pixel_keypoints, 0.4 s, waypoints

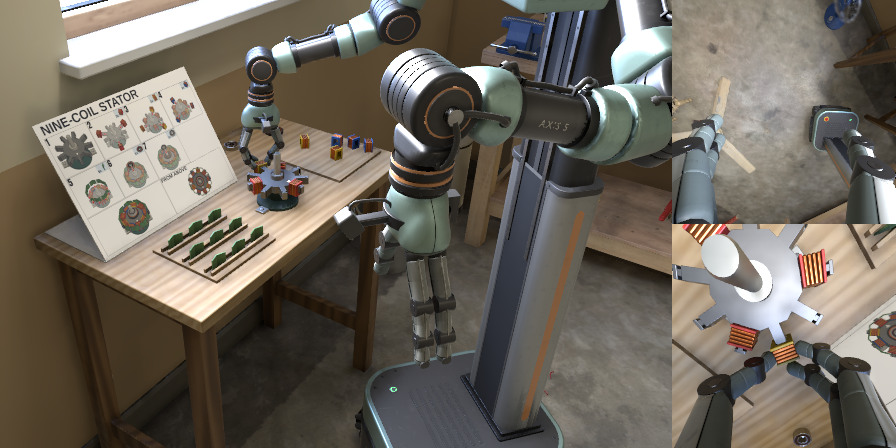R -182 -154 1625, -6 86 51, -95 12 -30, 15, tips 0 -17 145, 12 20 147, -12 10 144. L 75 85 718, -3 84 55, -29 -53 80, 126, tips 0 75 145, 12 -74 147, -12 -74 147. Base. Camera 835, 4 -84 -54

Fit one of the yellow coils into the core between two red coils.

R426335497430405496421406498t500507497i500488496m500500500 L579476500545559500596687500 B500500501
